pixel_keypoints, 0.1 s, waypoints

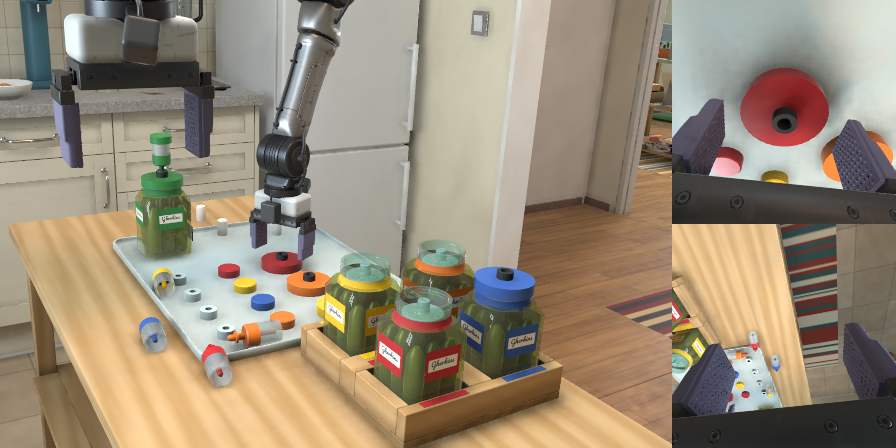R -167 -67 618, -4 95 32, -87 12 -47, 94. L -101 40 1381, -4 95 31, 86 19 -48, 94. Base. Camera 1330, 4 -95 -32

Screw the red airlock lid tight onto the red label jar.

R294157499 L446452504470553503421534504 B499500500
